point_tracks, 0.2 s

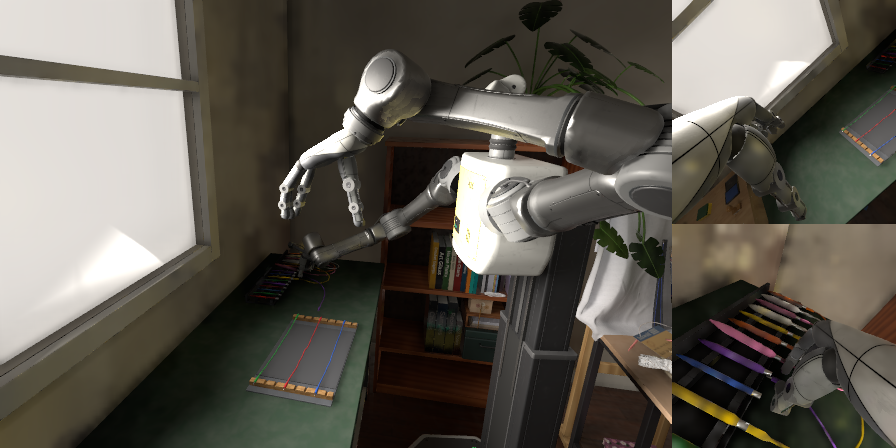R -155 224 1704, -31 90 31, 13 -28 95, 4, tips 17 36 122, 18 65 124, 7 47 80, -11 43 71. L -16 -18 650, -2 96 28, 93 12 -35, 104, tips 9 10 133, 25 -112 135, 6 -113 135, -11 -113 131. Base. Camera 718, 2 -96 -29
0: (307.8, 249.8, 1.667)
1: (299.4, 274.6, 1.693)
2: (300.5, 272.4, 1.715)
3: (0.017, 0.036, 0.122)
4: (0.018, 0.065, 0.124)
5: (0.007, 0.047, 0.080)
6: (-0.011, 0.043, 0.071)
10: (326.3, 140.3, 0.616)
11: (360.1, 216.9, 0.629)
12: (292.7, 208.6, 0.672)
13: (0.009, 0.010, 0.133)
14: (0.025, -0.112, 0.135)
15: (0.006, -0.113, 0.135)
16: (-0.011, -0.113, 0.131)
base: (0.000, 0.000, 0.000)

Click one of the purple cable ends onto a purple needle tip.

0: (307.3, 251.4, 1.669)
1: (298.9, 276.1, 1.695)
2: (300.0, 273.9, 1.718)
5: (0.007, 0.047, 0.079)
10: (326.6, 140.1, 0.616)
11: (360.4, 216.7, 0.629)
12: (293.0, 208.5, 0.672)
